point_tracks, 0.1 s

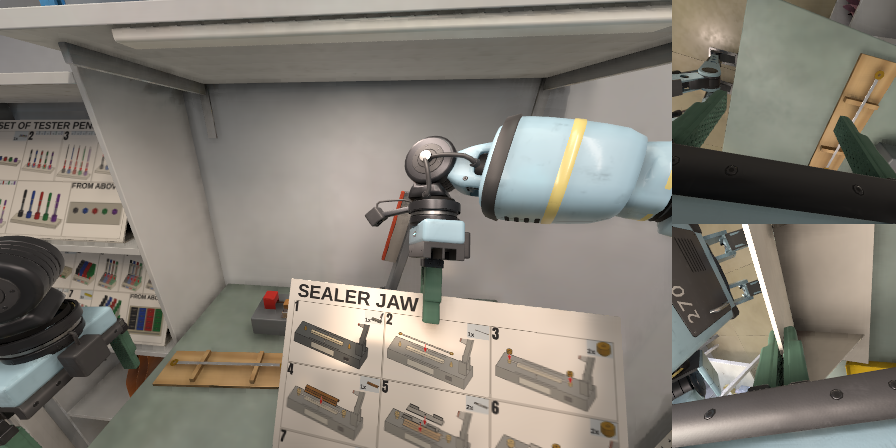R 128 121 310, -9 99 -13, 16 14 98, 3. L -334 246 311, 2 92 39, 1 -39 92, 110. Base. Head 5 22. Camera 509, 0 -92 -38
0: (431.7, 225.0, 0.325)
1: (430.7, 313.7, 0.299)
2: (426.7, 309.7, 0.321)
10: (46.7, 339.2, 0.264)
11: (131.2, 357.8, 0.371)
12: (32.8, 467.8, 0.251)
base: (0.000, 0.000, 0.000)
head: (0.087, 0.390)

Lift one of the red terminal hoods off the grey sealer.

0: (460.3, 225.2, 0.308)
1: (457.8, 318.7, 0.283)
2: (453.2, 314.8, 0.303)
10: (46.8, 339.1, 0.264)
11: (131.3, 357.7, 0.370)
12: (32.9, 467.9, 0.251)
